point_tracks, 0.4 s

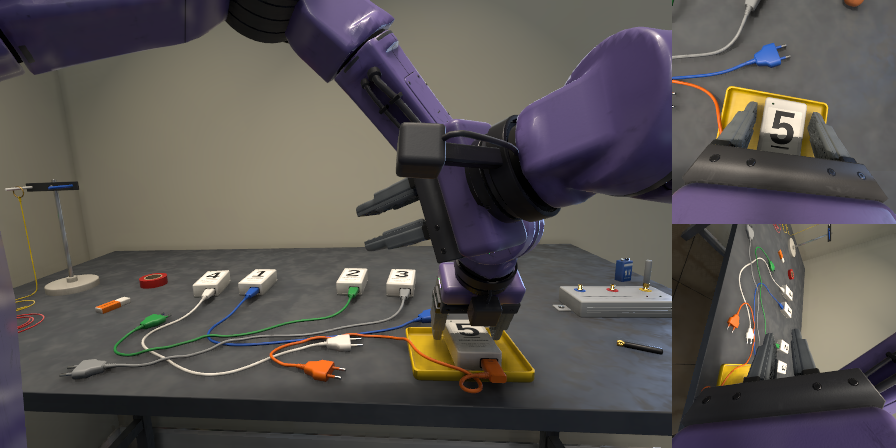R 41 1 347, -57 26 78, -24 -96 15, 23. L 191 152 527, 9 73 68, 99 -3 -10, 72. Camera 287, -4 -98 -18
0: (490.6, 180.4, 0.253)
1: (383.6, 245.7, 0.344)
2: (372.2, 202.6, 0.350)
10: (479.9, 275.4, 0.446)
11: (497.3, 326.7, 0.523)
12: (432.6, 326.4, 0.532)

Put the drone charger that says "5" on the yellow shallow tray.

0: (490.2, 180.0, 0.253)
1: (383.3, 245.4, 0.343)
2: (371.9, 202.3, 0.350)
10: (484.7, 253.4, 0.423)
11: (502.1, 310.3, 0.500)
12: (434.4, 310.4, 0.510)
